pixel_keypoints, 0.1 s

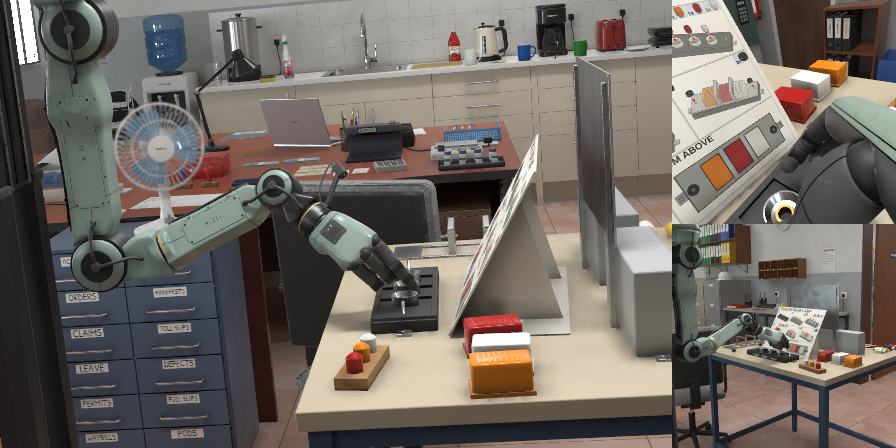R 112 90 1926, 72 62 32, 27 17 -95, 37, tips 20 17 149, 19 94 150, 8 52 89, -13 48 79. Base. Camera 557, -9 -98 -20

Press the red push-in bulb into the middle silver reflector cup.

R514512499557571501569583498t500500500i500499500m500500500r500500500 B500500500
